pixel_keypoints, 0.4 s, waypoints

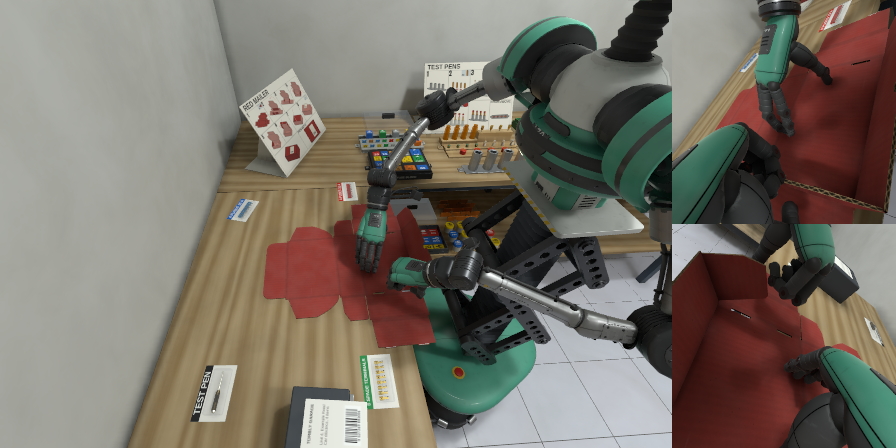R 115 88 913, 0 74 68, -24 66 -72, 96, tips 18 -9 123, 21 105 124, 4 106 126, -13 106 121, -28 103 103. L 169 160 800, -6 67 74, 78 50 -39, 4, tips 16 -19 106, 20 -32 78, 6 -44 74, -10 -40 66, -21 -39 60. Base. Camera 713, -1 -72 -69

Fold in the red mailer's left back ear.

R544487513548515506531552518t498498500i500500500m500499499r500500500l500501499 L573551465564596471559589470t500501500i499500501m500500500r500500500l500500500 B500500500
